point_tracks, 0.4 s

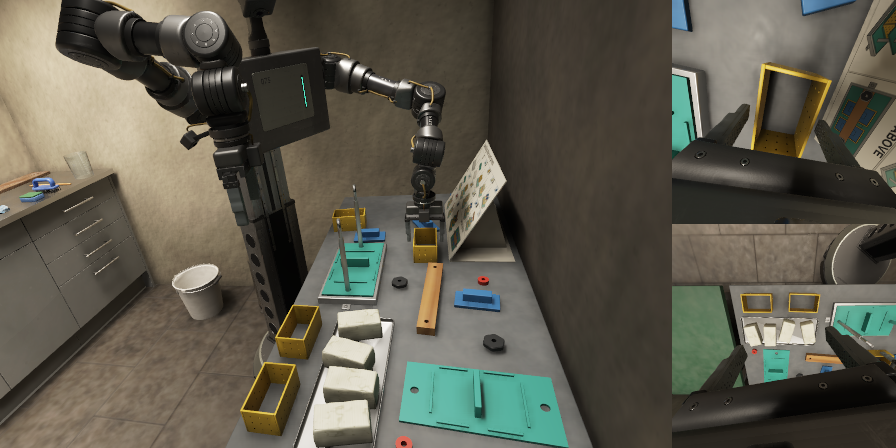R -166 -35 731, 13 89 44, -1 -44 90, 110. L 290 43 1250, 12 89 44, 97 -1 -25, 92. Base. Camera 1486, -13 -89 -44
0: (232.2, 142.5, 0.678)
1: (240.5, 219.1, 0.673)
2: (253.9, 191.8, 0.789)
10: (423.3, 202.7, 1.197)
11: (441.9, 236.2, 1.236)
12: (406.6, 236.3, 1.264)
base: (0.000, 0.000, 0.000)

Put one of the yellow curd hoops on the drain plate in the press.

0: (232.2, 142.3, 0.679)
1: (240.5, 219.0, 0.673)
2: (253.9, 191.6, 0.789)
10: (423.2, 203.8, 1.198)
11: (442.0, 237.1, 1.238)
12: (406.8, 237.4, 1.265)
